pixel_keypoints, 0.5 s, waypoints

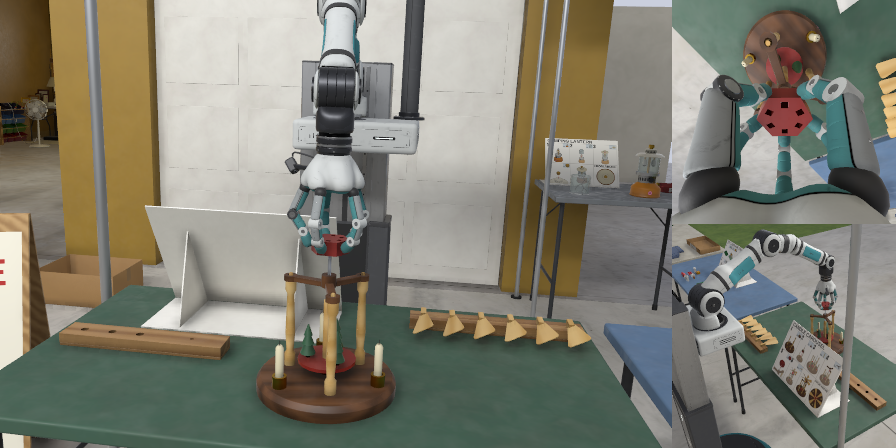R -10 28 1039, -4 97 22, 99 6 -9, 56, tips 0 -36 146, 36 -11 147, 22 29 146, -20 28 146, -33 -10 147. Base. Camera 529, 3 -97 -22

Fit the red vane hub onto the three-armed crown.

R496426502475528501511531502t500513495i478502492m490485493r508486494l519504492 B500500500
